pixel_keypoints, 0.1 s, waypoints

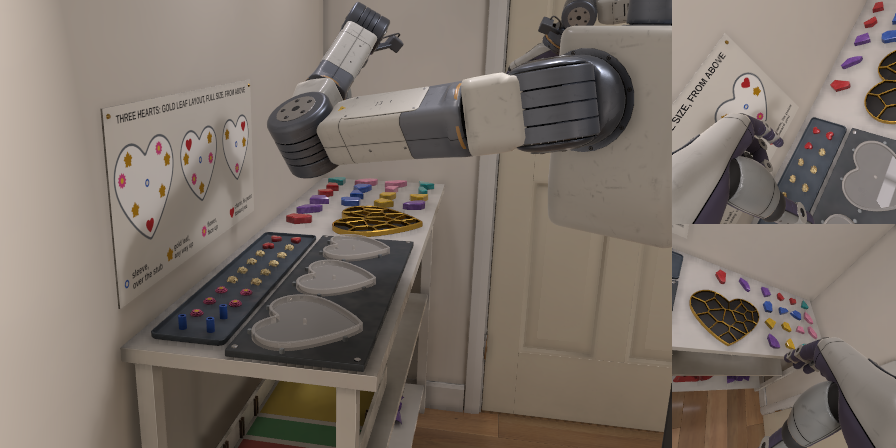R 417 -266 1521, -1 96 28, -70 -20 68, 96, tips 15 -12 123, 21 106 124, 4 106 125, -13 107 122, -28 104 102. L -11 -179 1333, 0 96 27, 68 20 -70, 55, tips 15 1 126, 16 -94 125, 6 -44 75, -10 -40 66, -21 -39 60. Base. Camera 456, 0 -96 -27

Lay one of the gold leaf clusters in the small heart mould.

R689238500 L490278506502374508479368503t500496499i499509494m500501501r500500500l500500500 B500500500
